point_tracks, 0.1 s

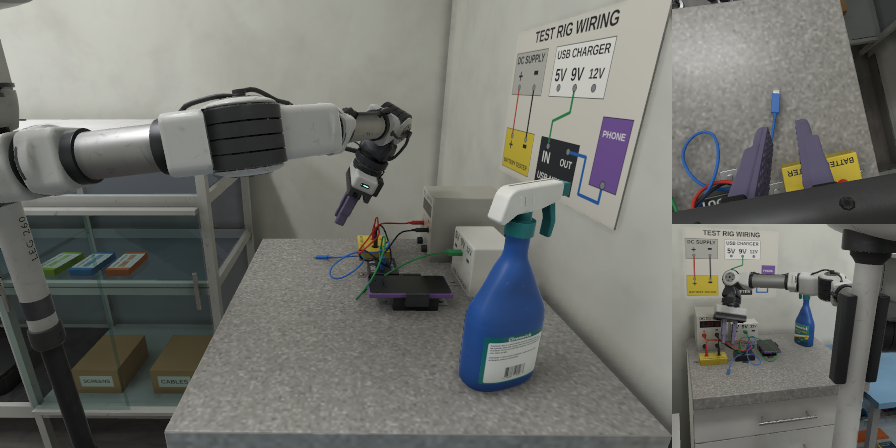R 11 -18 847, -43 79 45, 0 -50 87, 22. Base. Camera 373, 0 -94 -34
0: (365.3, 168.3, 0.793)
1: (340.1, 219.6, 0.828)
2: (339.9, 210.4, 0.865)
base: (0.000, 0.000, 0.000)

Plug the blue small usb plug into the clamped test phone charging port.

0: (367.2, 189.3, 0.804)
1: (334.4, 234.8, 0.837)
2: (339.0, 227.6, 0.875)
